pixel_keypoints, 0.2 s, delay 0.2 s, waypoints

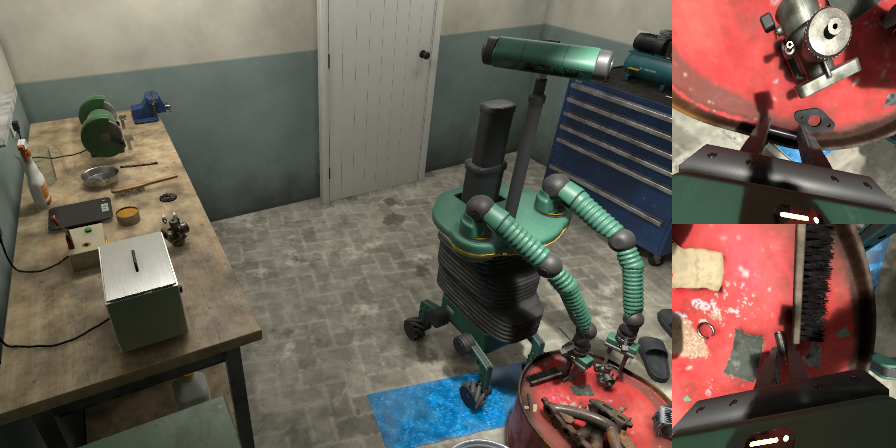R 944 619 1998, 0 84 55, -54 -46 70, 14. L 1148 586 2043, 0 84 54, -74 -37 57, 45. Base. Camera 1621, 0 -84 -55

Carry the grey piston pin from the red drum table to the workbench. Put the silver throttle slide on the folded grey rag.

R738694500733728502728722497 L783678500767704498780714502 B500500500
